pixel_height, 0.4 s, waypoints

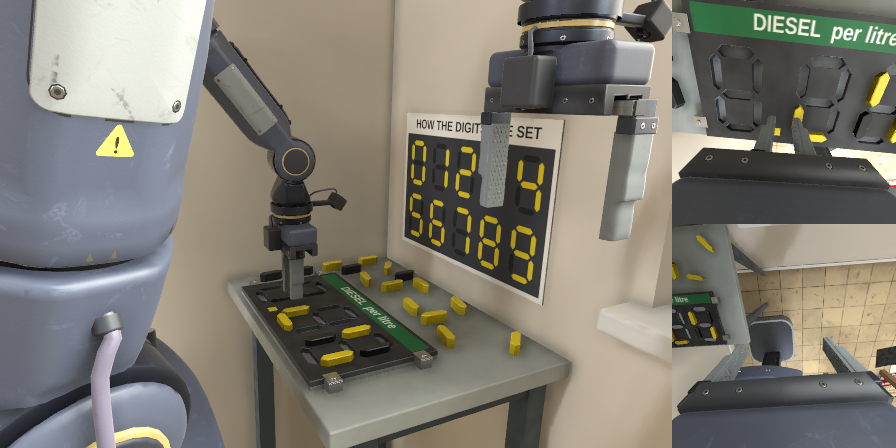R 170 82 382, 0 100 0, 44 0 -90, 110. L -73 314 777, -1 100 2, 43 2 -90, 24. Base. Camera 360, 0 25 97, 100 0 0

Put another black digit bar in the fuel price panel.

R545205277 L273259048516490507500 B500500500
